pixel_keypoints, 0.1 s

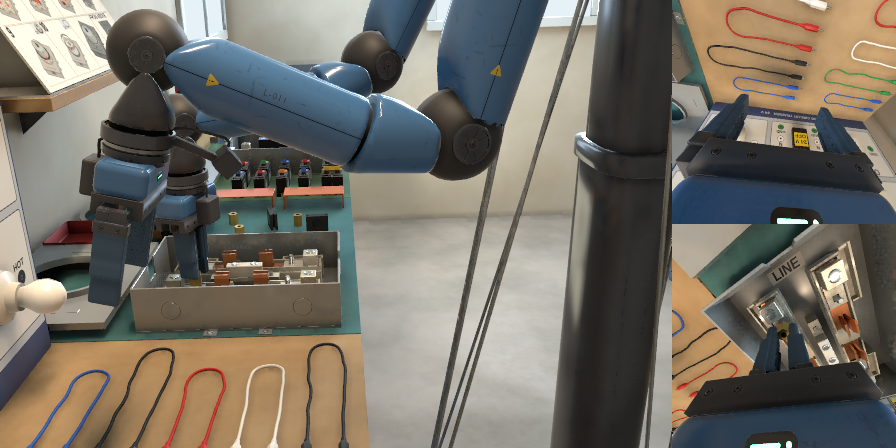R -214 66 999, 3 94 35, 35 -34 88, 16. L -220 49 677, -21 93 29, 1 30 -95, 94. Base. Camera 475, -3 -94 -35

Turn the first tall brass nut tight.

R350449500353566508362559492 L300401500 B500500500
